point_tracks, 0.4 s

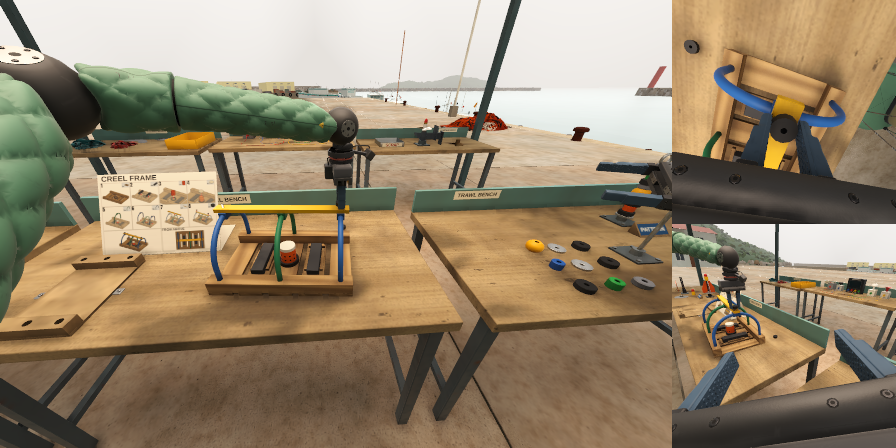R 611 -99 503, -81 -24 53, 54 -64 55, 110. L 14 -66 669, 1 85 52, 9 52 -85, 29. Base. Head -4 31. Camera 534, 0 -85 -52
0: (696.4, 187.2, 0.439)
1: (610.9, 195.7, 0.467)
2: (603.8, 164.7, 0.538)
10: (339.9, 160.7, 0.607)
11: (340.7, 204.5, 0.648)
12: (338.9, 197.5, 0.689)
base: (0.000, 0.000, 0.000)
head: (-0.073, 0.539)

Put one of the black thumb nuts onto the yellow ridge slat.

0: (696.1, 187.2, 0.440)
1: (610.7, 195.7, 0.468)
2: (603.6, 164.8, 0.539)
10: (339.9, 161.4, 0.607)
11: (337.2, 202.4, 0.664)
12: (342.1, 200.3, 0.676)
head: (-0.071, 0.538)
